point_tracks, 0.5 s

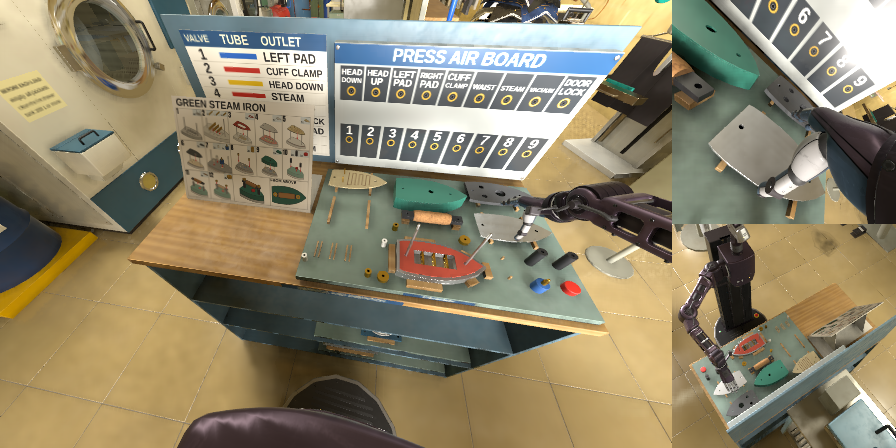R 470 1 596, 0 65 76, 17 -75 65, 81, tips 13 -2 104, 20 111 92, 3 118 95, -13 110 92, -28 93 81. Base. Head 14 50. Camera 516, 0 -65 -76
0: (543.5, 188.4, 0.505)
1: (518.4, 238.1, 0.564)
2: (505.5, 209.8, 0.628)
3: (0.013, -0.002, 0.104)
4: (0.020, 0.111, 0.092)
5: (0.003, 0.118, 0.095)
6: (-0.013, 0.110, 0.092)
7: (-0.028, 0.093, 0.081)
base: (0.000, 0.000, 0.000)
head: (0.250, 0.868)

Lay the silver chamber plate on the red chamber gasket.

0: (542.7, 189.2, 0.506)
1: (517.7, 238.7, 0.565)
2: (505.0, 210.3, 0.630)
3: (0.013, -0.003, 0.105)
4: (0.021, 0.113, 0.089)
6: (-0.013, 0.114, 0.090)
7: (-0.029, 0.099, 0.077)
